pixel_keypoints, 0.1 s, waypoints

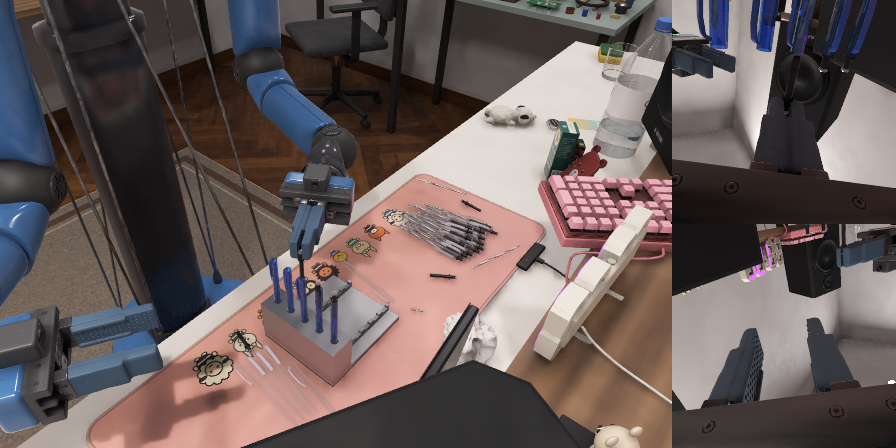R -182 109 475, 94 -21 26, -33 -61 72, 40. L -42 26 616, -18 63 -75, 98 12 -13, 4. Base. Camera 1375, 1 -77 -64

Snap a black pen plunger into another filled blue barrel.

R169720498311706500308634500 L483447503473532503457529502 B500500500
